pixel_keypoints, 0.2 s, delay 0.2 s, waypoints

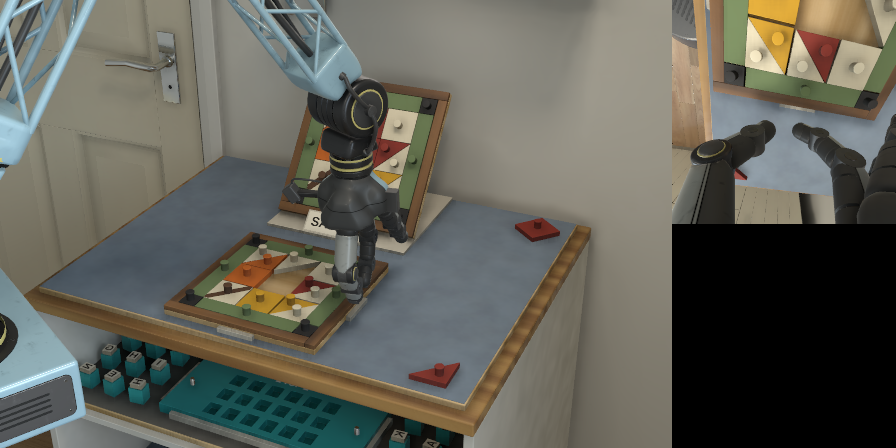R 34 82 1521, 7 88 46, 31 -46 83, 20, tips 0 -23 176, 30 125 157, 0 21 178, -30 124 157. Base. Camera 864, -2 -88 -47

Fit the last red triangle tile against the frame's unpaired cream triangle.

R567519445556642450582626443t500499501i500500500m500500500r500500500 B500500500
